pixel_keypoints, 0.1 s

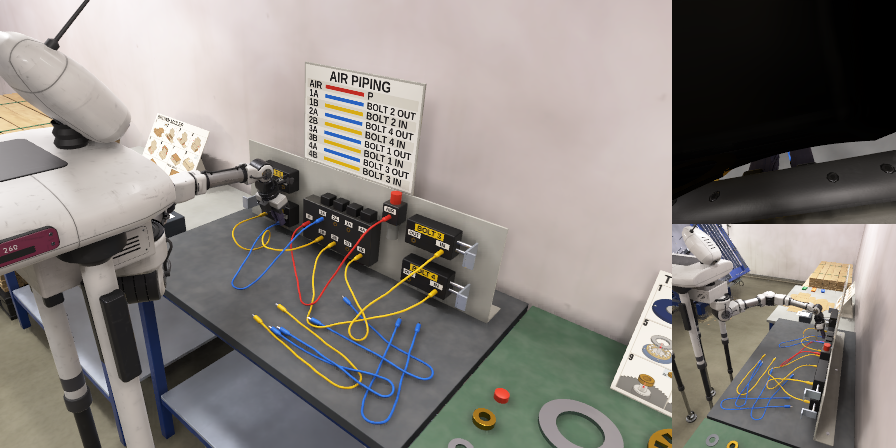R -197 -12 1719, 20 71 67, 75 33 -57, 12. Base. Camera 1705, 4 -89 -46

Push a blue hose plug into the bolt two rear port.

R433455499438490501448497496 B500500500
